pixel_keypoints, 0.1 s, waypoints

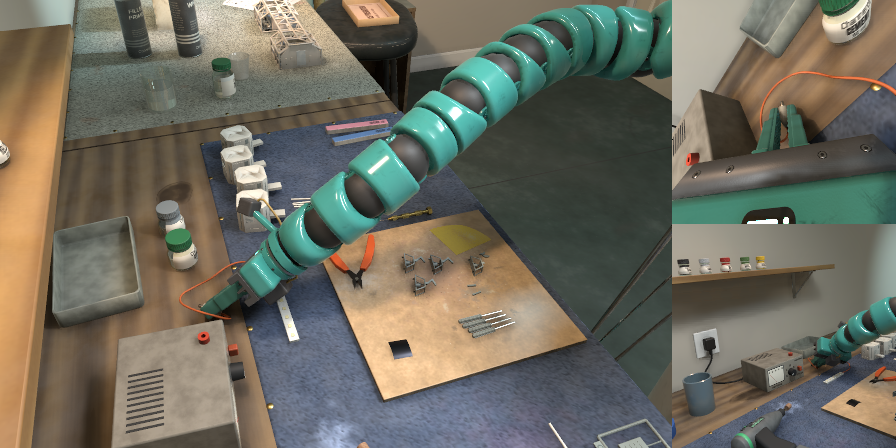R -177 119 794, -77 56 29, 16 -26 95, 11. Camera 620, 0 -77 -64

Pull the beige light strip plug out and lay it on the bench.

R439555498372630493383614505
